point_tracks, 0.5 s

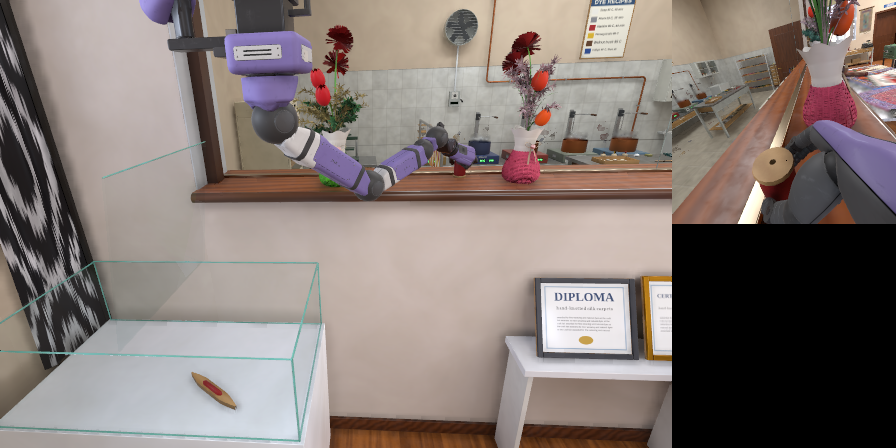R 497 -244 1436, 16 33 93, 98 3 -18, 42, tips 15 15 122, 24 72 123, 6 73 123, -8 30 72, -16 31 62. Base. Camera 1568, -3 -93 -36
0: (465.9, 145.3, 1.324)
1: (452.4, 161.3, 1.441)
2: (468.8, 161.3, 1.430)
3: (0.015, 0.015, 0.122)
4: (0.024, 0.072, 0.123)
5: (0.006, 0.073, 0.123)
6: (-0.008, 0.030, 0.072)
7: (-0.016, 0.031, 0.062)
base: (0.000, 0.000, 0.000)

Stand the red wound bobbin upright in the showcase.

0: (466.2, 141.9, 1.318)
1: (454.6, 158.1, 1.434)
2: (467.2, 158.1, 1.425)
3: (0.016, 0.034, 0.119)
4: (0.023, 0.062, 0.122)
5: (0.006, 0.065, 0.121)
6: (-0.008, 0.028, 0.065)
7: (-0.016, 0.031, 0.058)
